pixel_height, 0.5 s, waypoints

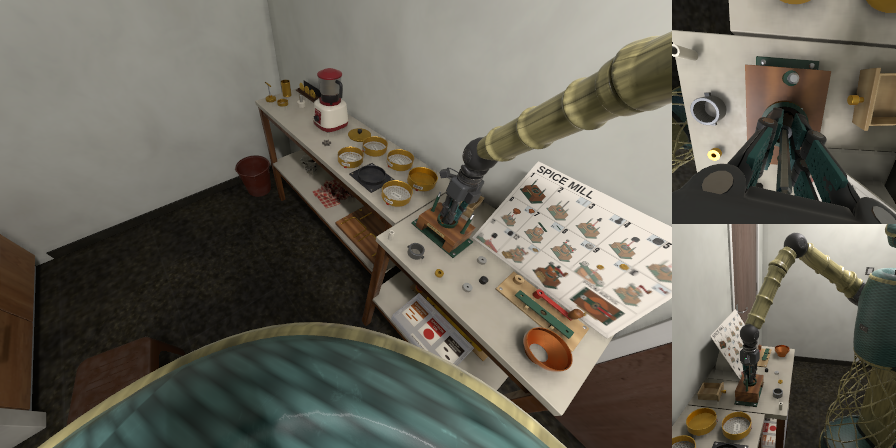R 379 626 569, 0 100 0, 92 0 40, 14. Camera 730, 0 77 64, 100 0 0

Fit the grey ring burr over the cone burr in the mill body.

R450212106500499500512
